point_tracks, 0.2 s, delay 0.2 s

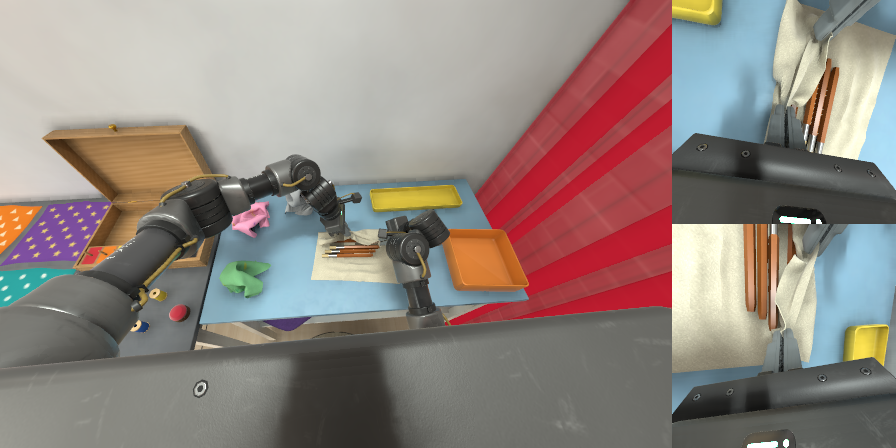R 157 57 742, -35 21 91, -25 -96 13, 3. L 37 26 756, 41 52 75, -2 83 -56, 2. Base. Head -5 57. Camera 689, 0 -54 -84
0: (405.3, 234.1, 0.633)
1: (383.4, 243.5, 0.741)
2: (381.4, 236.9, 0.744)
10: (331.1, 211.1, 0.666)
11: (346.0, 233.7, 0.750)
12: (346.0, 228.1, 0.762)
base: (0.000, 0.000, 0.000)
head: (-0.086, 0.995)

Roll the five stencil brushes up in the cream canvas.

0: (405.0, 232.4, 0.636)
1: (383.4, 242.5, 0.744)
2: (381.4, 235.7, 0.748)
10: (330.7, 208.1, 0.680)
11: (345.4, 230.4, 0.765)
12: (345.3, 224.8, 0.778)
head: (-0.083, 0.996)
